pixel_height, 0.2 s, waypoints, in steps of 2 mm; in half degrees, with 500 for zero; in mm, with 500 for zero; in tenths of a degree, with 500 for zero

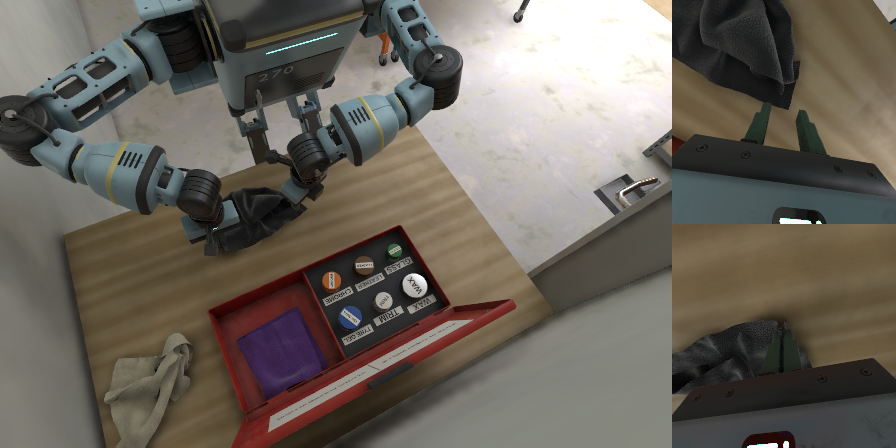R -239 828 363, -4 100 -4, -90 -5 -44, 2. L -48 811 475, -10 99 10, 63 -1 78, 36. Base. Camera 1690, 4 89 45, 100 -5 0

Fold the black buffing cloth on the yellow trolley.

R218241431500500500499 L297203433500500500500 B500500500
